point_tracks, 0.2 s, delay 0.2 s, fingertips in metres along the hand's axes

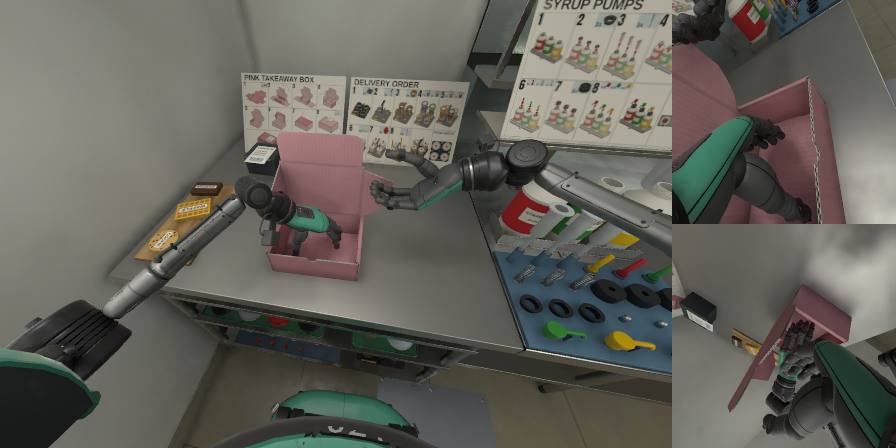R 97 -105 450, -94 -34 1, -23 65 72, 60, tips 15 9 124, 21 84 125, 4 85 125, -12 85 122, -28 87 110. L -50 62 571, 1 68 73, -96 20 -18, 90, tips 16 6 124, 21 -99 125, 4 -99 125, -12 -100 122, -28 -100 105. Base. Head 7 42. Camera 508, -1 -68 -73
0: (439.7, 191.0, 0.448)
1: (391.5, 153.1, 0.421)
2: (376.0, 186.0, 0.479)
3 thumb: (0.015, 0.009, 0.124)
4 index: (0.021, 0.084, 0.125)
5 middle: (0.004, 0.085, 0.125)
6 ring: (-0.012, 0.085, 0.122)
7 little: (-0.028, 0.087, 0.110)
10: (311.6, 213.7, 0.483)
11: (293.9, 252.1, 0.561)
12: (336.3, 242.3, 0.581)
13 thumb: (0.016, 0.006, 0.124)
14 index: (0.021, -0.099, 0.125)
15 middle: (0.004, -0.099, 0.125)
16 ring: (-0.012, -0.100, 0.122)
17 little: (-0.028, -0.100, 0.105)
base: (0.000, 0.000, 0.000)
head: (0.120, 0.733)

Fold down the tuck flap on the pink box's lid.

0: (430.8, 188.8, 0.455)
1: (383.7, 148.0, 0.445)
2: (368.5, 184.3, 0.485)
10: (312.4, 220.7, 0.499)
11: (295.1, 257.0, 0.577)
12: (336.3, 247.3, 0.597)
13 thumb: (0.015, 0.007, 0.124)
17 little: (-0.028, -0.099, 0.105)
